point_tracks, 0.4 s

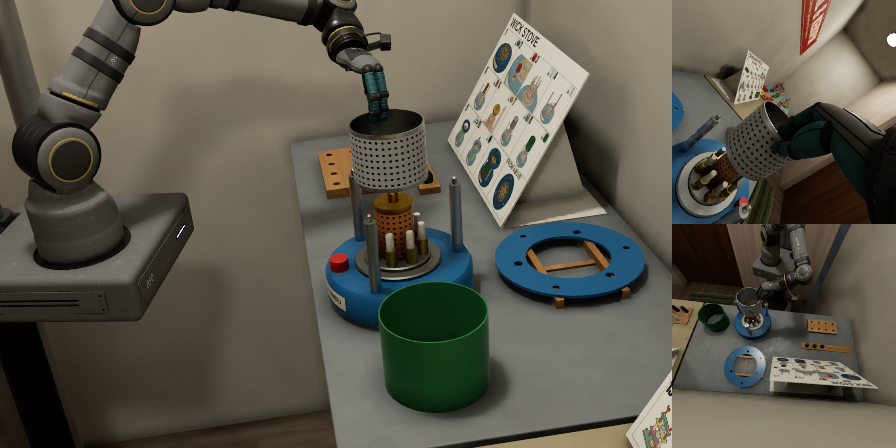R 61 -165 1297, 18 98 3, 20 -1 -98, 0, tips 13 36 105, 20 47 105, 5 45 106. Base. Camera 734, -10 -88 -46
0: (361.7, 35.6, 1.293)
1: (373.9, 114.8, 1.306)
2: (377.2, 113.1, 1.287)
3: (0.013, 0.036, 0.105)
4: (0.020, 0.047, 0.105)
5: (0.005, 0.045, 0.106)
base: (0.000, 0.000, 0.000)

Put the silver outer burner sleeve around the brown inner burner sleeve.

0: (366.2, 53.8, 1.296)
1: (376.6, 133.0, 1.308)
2: (379.2, 131.6, 1.288)
3: (0.016, 0.055, 0.097)
4: (0.018, 0.038, 0.102)
5: (0.005, 0.035, 0.100)
